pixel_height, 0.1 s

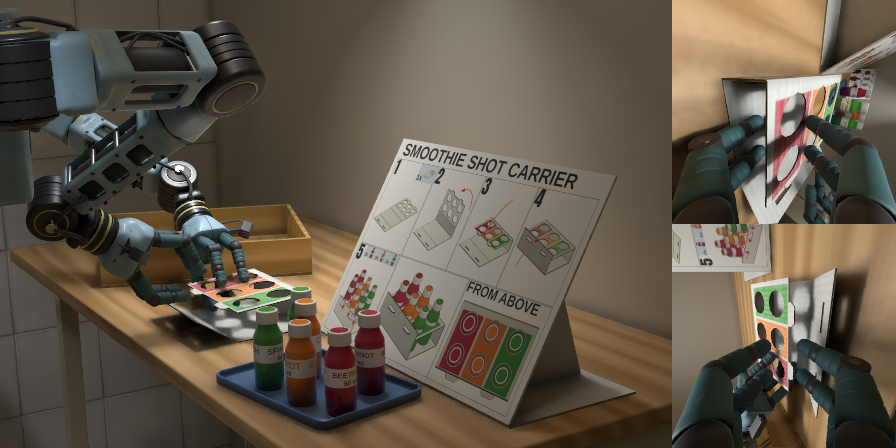R -225 392 1492, 71 57 42, -49 82 -29, 26, tips 19 -21 131, 19 21 131, -19 21 131, -19 -21 131. L -176 435 1585, 41 61 -68, 30 -80 -52, 42, tips 19 29 131, 19 -29 131, -19 -28 131, -19 31 131. Base. Camera 471, -1 21 98, 100 3 0

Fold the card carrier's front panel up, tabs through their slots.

R171292061499500501500i500500500m500500500r500500500 L227294027499500500523t501500500i500477500m500476500r500500500 B500500500
